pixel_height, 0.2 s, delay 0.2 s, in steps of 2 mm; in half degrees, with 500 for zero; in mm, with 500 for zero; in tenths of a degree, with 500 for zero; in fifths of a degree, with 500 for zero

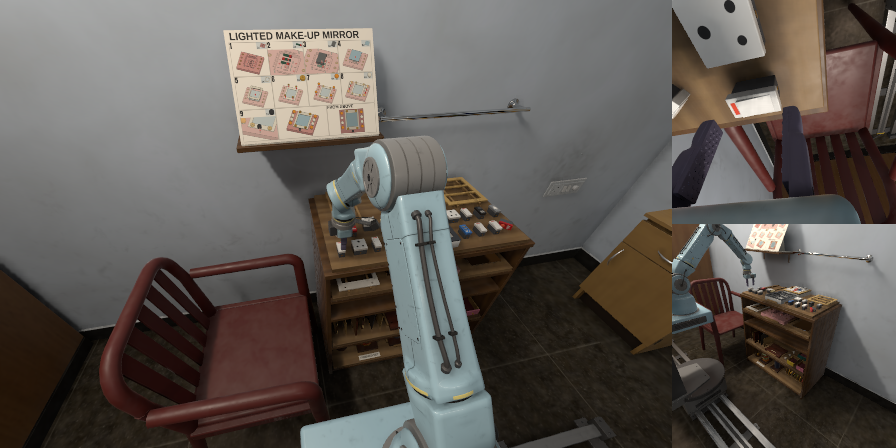R 22 575 588, 0 100 1, 20 1 -98, 53. Base. Head -11 40. Camera 1437, 0 64 77, 100 0 0

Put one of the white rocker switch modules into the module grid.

R341246427500500500500 B500500500 E499500
